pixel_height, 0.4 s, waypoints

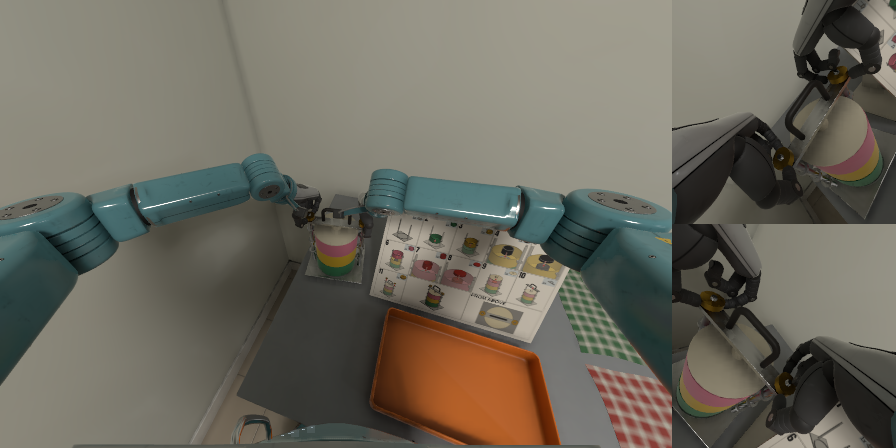R 76 439 416, 0 100 0, 2 0 100, 19, tips 14 23 107, 20 69 108, 6 44 75. L -75 439 442, 0 100 0, -49 0 -87, 13, tips 17 -27 106, 17 -66 108, 6 -45 63. Base. Head 0 46. Camera 629, 0 72 69, 100 0 0

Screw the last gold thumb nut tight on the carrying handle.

R363225190500501500491t491507499i509492499m500499499 L308218190500500500487t500495498i502509496m500500500 B500500500 E501500
